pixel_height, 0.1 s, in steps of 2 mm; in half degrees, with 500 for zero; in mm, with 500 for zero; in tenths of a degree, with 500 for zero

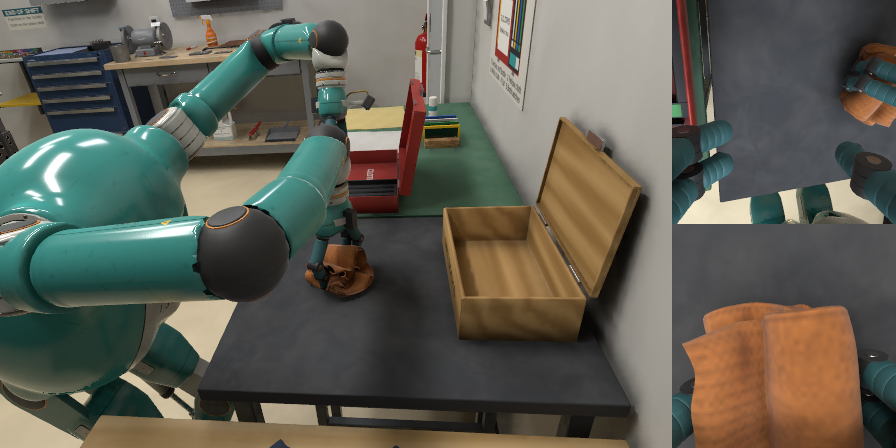R -40 474 657, -2 100 0, 58 1 81, 54, tips 0 -39 145, 12 32 146, -12 33 146. L -31 340 837, -3 95 -30, -12 -30 -95, 65, tips 0 42 145, 12 -41 147, -12 -41 146. Base. Camera 1343, -4 50 87, 100 9 0

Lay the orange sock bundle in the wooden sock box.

R336268435500500500454t500525494i500478495m500478495 L335163501500500500501t500500500i500500500m500500500 B500500500
